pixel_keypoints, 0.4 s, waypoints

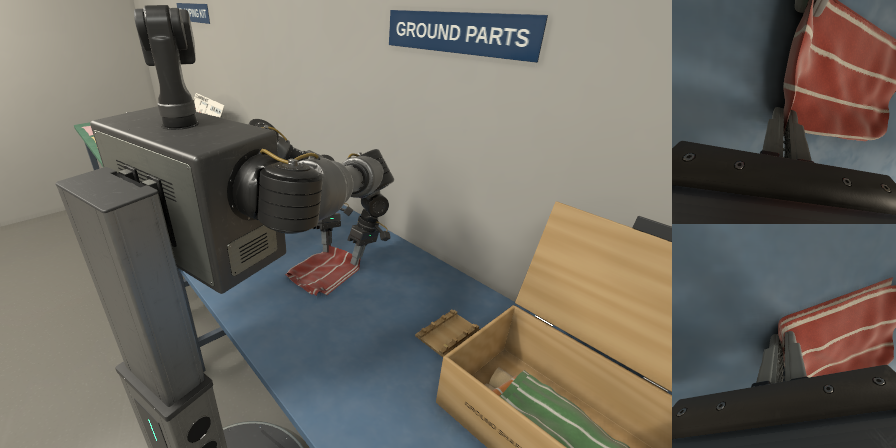R 65 123 1363, -28 91 31, -59 10 -81, 5. L -31 86 1428, 2 99 10, -59 9 -80, 4. Base. Camera 803, -1 -87 -49

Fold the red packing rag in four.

R528505498523550508515555498 L488484498487537496495532509 B500500500
